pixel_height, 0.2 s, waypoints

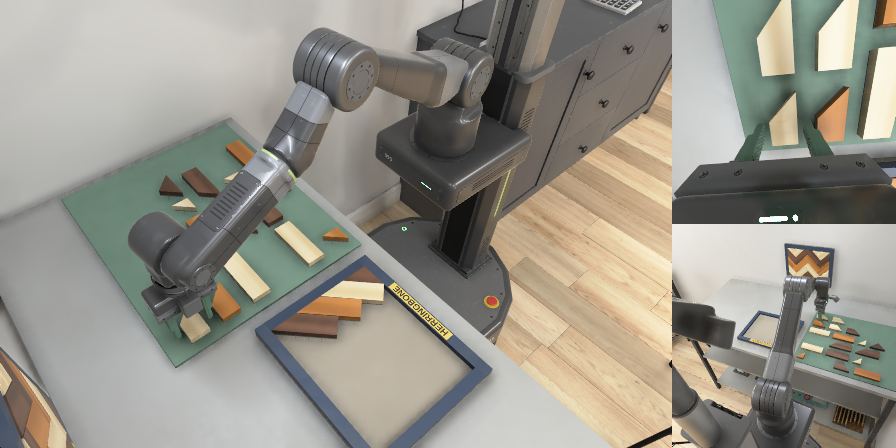R -261 823 503, 0 100 0, 77 0 64, 54. Base. Camera 855, 0 74 67, 100 0 0

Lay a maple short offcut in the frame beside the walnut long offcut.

R190319033500500499480 B500500500
